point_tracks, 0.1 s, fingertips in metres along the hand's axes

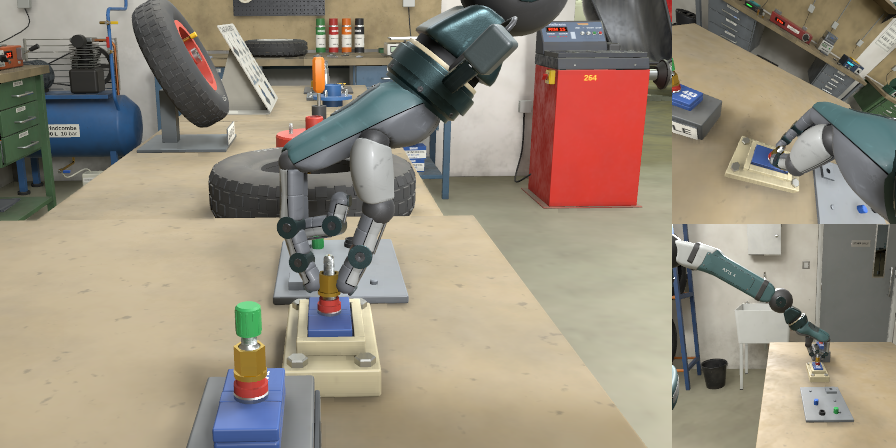R -5 35 539, -5 100 5, -97 -6 23, 1, tips 14 35 124, 16 58 125, 6 44 68. Camera 240, -1 -96 -26
0: (337.3, 99.9, 0.533)
1: (342.6, 273.8, 0.536)
2: (313.3, 271.3, 0.541)
3 thumb: (0.014, 0.035, 0.124)
4 index: (0.016, 0.058, 0.125)
5 middle: (0.006, 0.044, 0.068)

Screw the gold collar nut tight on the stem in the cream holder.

0: (358.0, 109.1, 0.552)
1: (341.7, 276.4, 0.536)
2: (315.9, 272.2, 0.544)
3 thumb: (0.017, 0.046, 0.121)
4 index: (0.018, 0.049, 0.122)
5 middle: (0.006, 0.044, 0.066)
